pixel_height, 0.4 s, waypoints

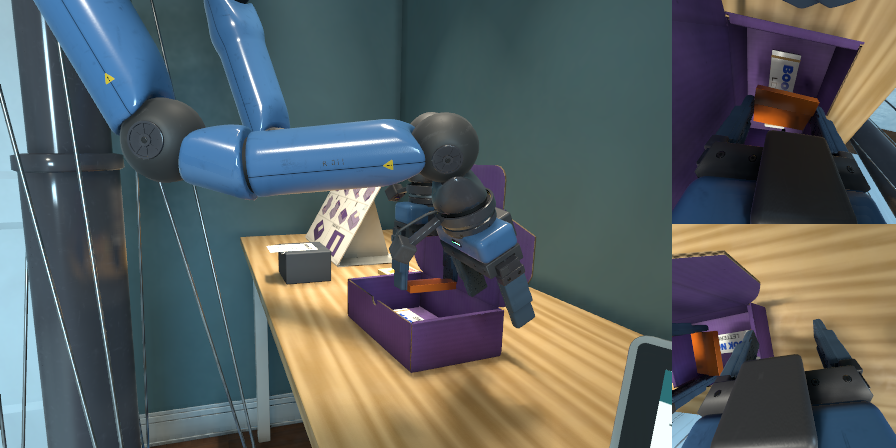R 210 190 569, 41 87 28, 35 14 -93, 80. L 145 203 711, 0 100 1, -94 0 -34, 81. Base. Camera 309, 0 16 99, 100 0 0

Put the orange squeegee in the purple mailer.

R496297120 L434281103499498499494 B500500500
